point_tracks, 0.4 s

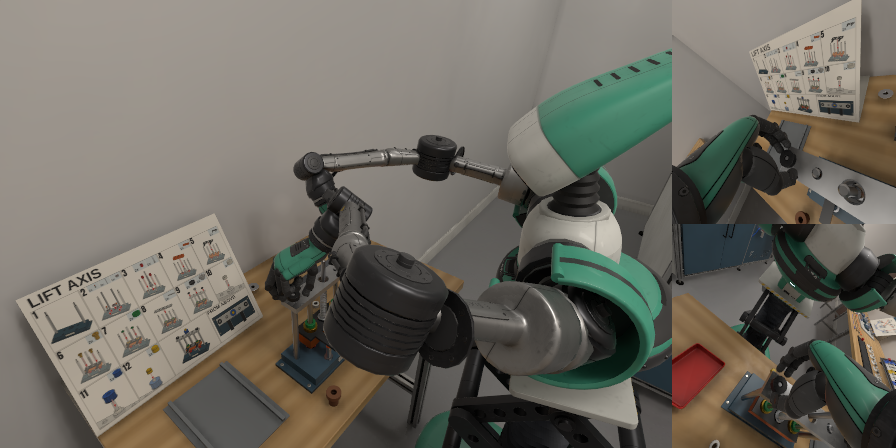R 33 66 890, -1 86 51, 83 29 -48, 31, tips 15 24 124, 24 69 125, 6 70 125, -10 40 66, -22 39 59. L -85 137 769, -2 85 52, 98 -7 16, 31, tips 15 -24 124, 24 -70 125, 7 -70 125, -10 -41 66, -21 -39 60. Base. Camera 1498, 1 -86 -51
0: (350.4, 206.2, 0.828)
1: (339.9, 247.8, 0.902)
2: (358.2, 254.9, 0.877)
3: (0.015, 0.024, 0.124)
4: (0.024, 0.069, 0.125)
5: (0.006, 0.070, 0.125)
6: (-0.010, 0.040, 0.066)
7: (-0.022, 0.039, 0.059)
10: (290.7, 241.9, 0.706)
11: (305.7, 289.5, 0.773)
12: (280.4, 292.1, 0.765)
13: (0.015, -0.024, 0.124)
14: (0.024, -0.070, 0.125)
15: (0.007, -0.070, 0.125)
16: (-0.010, -0.041, 0.066)
17: (-0.021, -0.039, 0.060)
base: (0.000, 0.000, 0.000)

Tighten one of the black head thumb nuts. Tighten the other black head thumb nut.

0: (349.8, 206.4, 0.828)
1: (341.2, 248.5, 0.900)
2: (356.1, 254.4, 0.880)
3: (0.015, 0.029, 0.124)
4: (0.023, 0.064, 0.125)
5: (0.006, 0.065, 0.125)
6: (-0.010, 0.040, 0.065)
10: (290.4, 242.1, 0.706)
11: (303.7, 290.0, 0.772)
12: (282.1, 292.1, 0.766)
13: (0.015, -0.029, 0.124)
14: (0.024, -0.067, 0.125)
15: (0.007, -0.066, 0.125)
16: (-0.010, -0.041, 0.065)
